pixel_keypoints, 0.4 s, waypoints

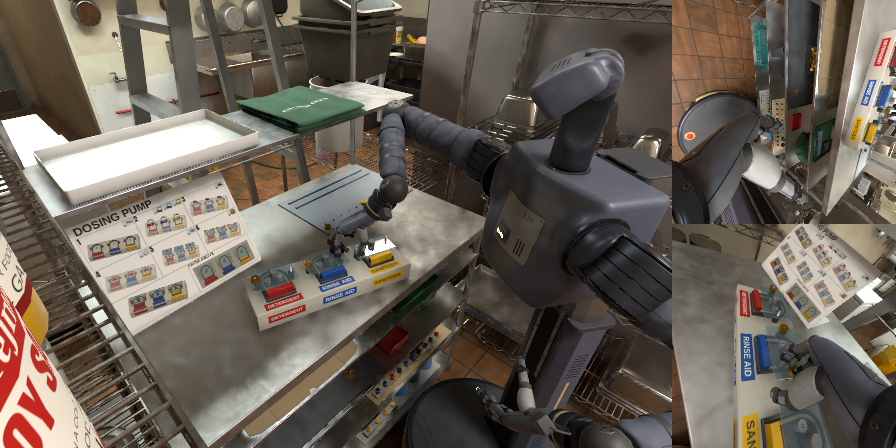R 39 87 1073, -1 90 44, -99 -6 10, 38, tips 15 25 125, 24 69 126, 3 86 126, -12 59 117, -21 39 60. L 343 321 806, -4 -51 86, 50 -76 -43, 96, tips 15 12 123, 21 -106 124, 4 -106 125, -13 -107 122, -28 -104 102. Base. Camera 771, -1 -83 -56

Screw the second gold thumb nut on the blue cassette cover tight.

R514488501521548500505545501t500501500i500500500m503484497r496514504l500500500 L690813500 B500500500
